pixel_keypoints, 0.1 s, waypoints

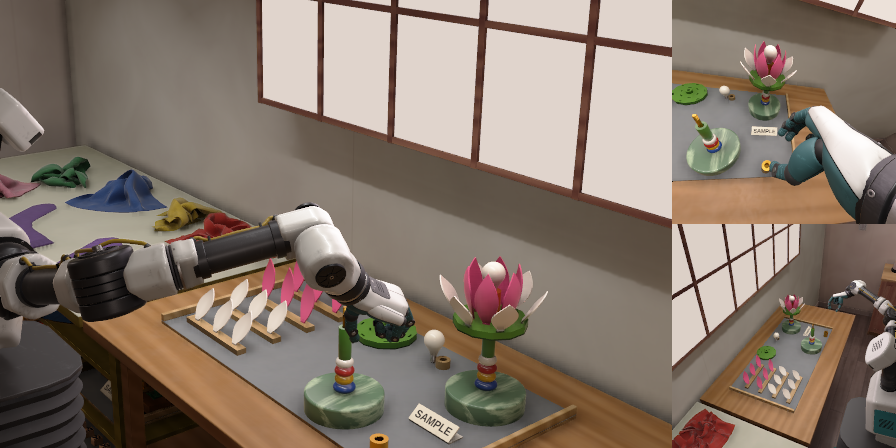R 58 172 1519, -11 74 67, 96 -10 27, 42, tips 15 18 124, 23 75 125, 6 75 125, -10 40 66, -21 39 60. Base. Camera 915, 1 -94 -33

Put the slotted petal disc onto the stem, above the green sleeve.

R551545508521630507561622507t500499500i501501500m500501501r500500500l500499500 B500500500
